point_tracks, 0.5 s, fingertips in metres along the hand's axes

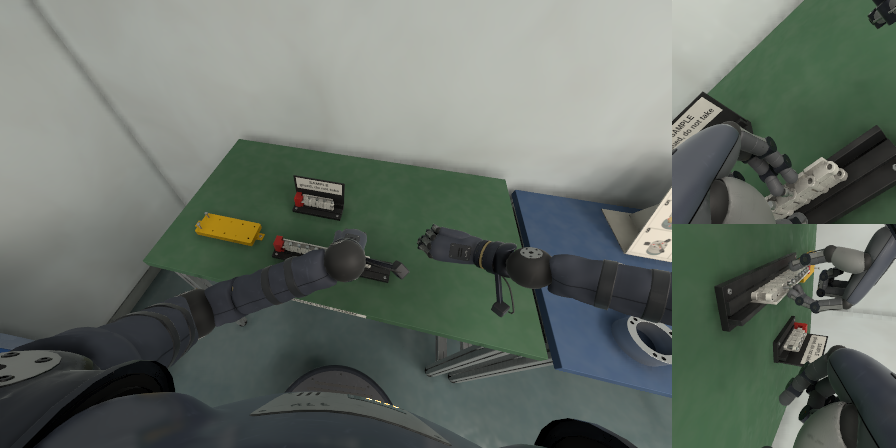R 251 44 639, 3 -24 97, -100 -3 2, 25, tips 15 19 124, 15 74 125, 7 44 74, -10 40 66, -22 39 59. L 47 91 647, -3 56 83, -23 80 -55, 23, tips 15 -27 124, 23 -67 125, 6 -63 122, -10 -40 66, -21 -39 59. Base. Head 7 54. Camera 651, 0 -59 -80
0: (451.7, 257.0, 0.522)
1: (440.6, 240.1, 0.638)
2: (423.1, 239.5, 0.639)
3 thumb: (0.015, 0.019, 0.124)
4 index: (0.015, 0.074, 0.125)
5 middle: (0.007, 0.044, 0.074)
6 ring: (-0.010, 0.040, 0.066)
7 little: (-0.022, 0.039, 0.059)
10: (358.0, 233.9, 0.547)
11: (351.3, 265.1, 0.635)
12: (354.4, 250.6, 0.659)
13 thumb: (0.015, -0.027, 0.124)
14 index: (0.023, -0.067, 0.125)
15 middle: (0.006, -0.063, 0.122)
16 ring: (-0.010, -0.040, 0.066)
17 little: (-0.021, -0.039, 0.059)
base: (0.000, 0.000, 0.000)
head: (0.116, 0.936)

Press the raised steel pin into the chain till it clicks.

0: (451.5, 256.7, 0.523)
1: (440.5, 239.9, 0.639)
2: (423.0, 239.3, 0.640)
4 index: (0.015, 0.075, 0.126)
5 middle: (0.007, 0.044, 0.073)
6 ring: (-0.010, 0.040, 0.065)
7 little: (-0.021, 0.039, 0.059)
10: (357.4, 236.4, 0.557)
11: (350.4, 268.1, 0.642)
12: (353.9, 252.2, 0.669)
13 thumb: (0.015, -0.027, 0.125)
15 middle: (0.006, -0.073, 0.127)
16 ring: (-0.010, -0.040, 0.065)
